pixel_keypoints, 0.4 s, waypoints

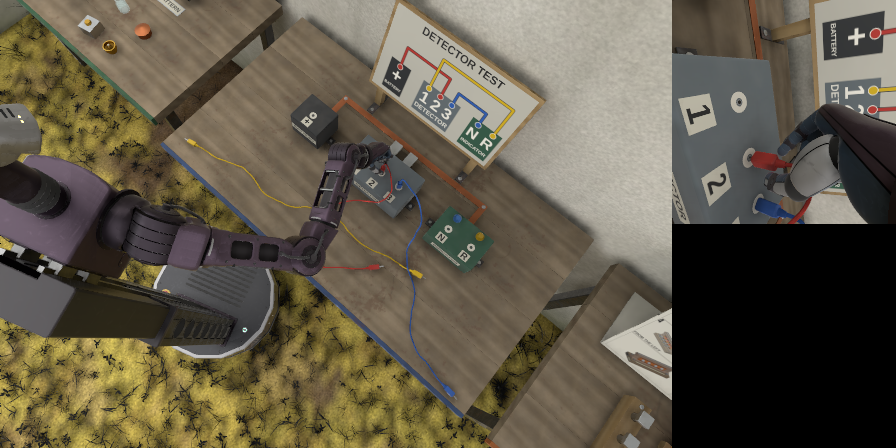R 131 -162 1171, 48 49 72, 37 -86 34, 12, tips 12 22 104, 13 57 105, 5 37 59, -9 34 52, -19 33 47. Base. Camera 1204, 1 -27 -96

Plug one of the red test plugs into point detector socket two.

R540373479544417496547407494t500505500i500494500m500499503r500499503l501499503 B500500500
